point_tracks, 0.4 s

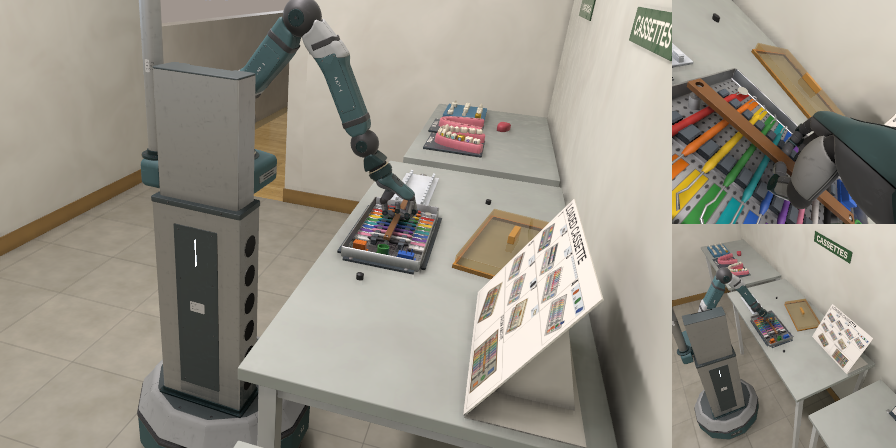R 171 -11 1576, -9 90 42, 95 20 -23, 5, tips 18 32 107, 19 60 108, 7 44 68. Base. Camera 656, 7 -91 -41
0: (402.1, 179.0, 1.526)
1: (391.8, 218.3, 1.579)
2: (400.5, 220.1, 1.573)
3: (0.018, 0.032, 0.107)
4: (0.019, 0.060, 0.108)
5: (0.007, 0.044, 0.068)
base: (0.000, 0.000, 0.000)

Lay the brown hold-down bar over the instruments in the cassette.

0: (401.8, 182.8, 1.531)
1: (392.1, 222.1, 1.583)
2: (399.6, 223.6, 1.579)
3: (0.018, 0.035, 0.106)
4: (0.019, 0.057, 0.107)
